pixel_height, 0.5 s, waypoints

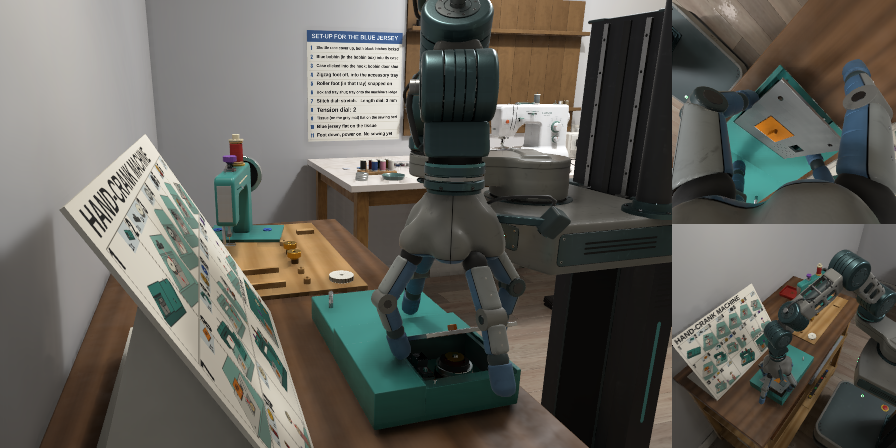R 122 260 506, 2 100 -5, -96 0 -28, 90, tips 0 -55 157, 100 0 155, 0 54 157, -100 0 155. Base. Camera 324, 0 26 97, 100 0 0

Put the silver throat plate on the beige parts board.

R448319082508501503485t500507499i498500501m500489498r502500500 B500500500
